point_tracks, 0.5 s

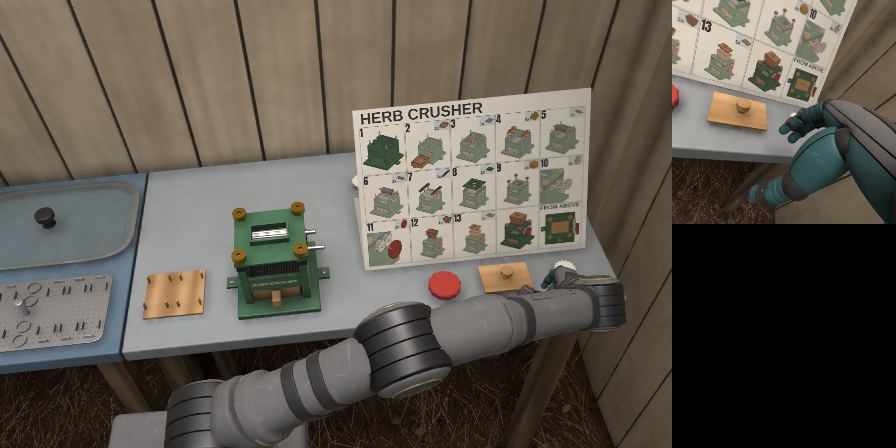R 342 129 1041, -19 55 81, 44 -69 58, 63, tips 13 2 105, 18 77 106, 3 77 105. Base. Camera 956, -5 -66 -75
0: (579.5, 264.9, 0.944)
1: (536.1, 320.8, 1.017)
2: (548.6, 282.7, 1.065)
3: (0.013, 0.002, 0.105)
4: (0.018, 0.077, 0.106)
5: (0.003, 0.077, 0.105)
base: (0.000, 0.000, 0.000)

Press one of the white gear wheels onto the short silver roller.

0: (579.5, 265.0, 0.944)
1: (536.1, 320.9, 1.017)
2: (548.6, 282.8, 1.065)
base: (0.044, -0.034, 0.000)
